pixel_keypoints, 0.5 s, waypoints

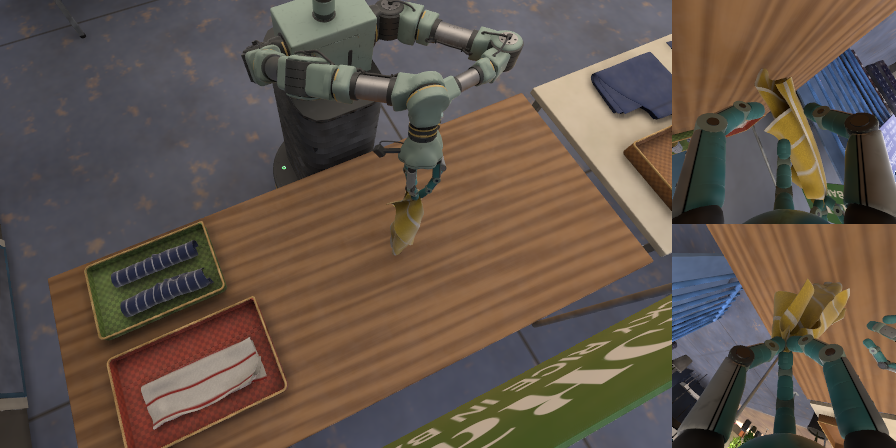R 191 -75 917, 6 74 67, 57 -58 59, 3, tips 0 -7 148, 9 7 147, -8 7 147. L 245 -128 1135, -13 96 23, 99 15 -5, 52, tips 0 34 146, 29 -17 147, -30 -17 147. Base. Camera 1203, 1 -37 -93

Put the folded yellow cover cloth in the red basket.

R583386500576457497582446503t500521488i478486484m522485484 L584422529591484517565479517t500500500i500500500m500500500
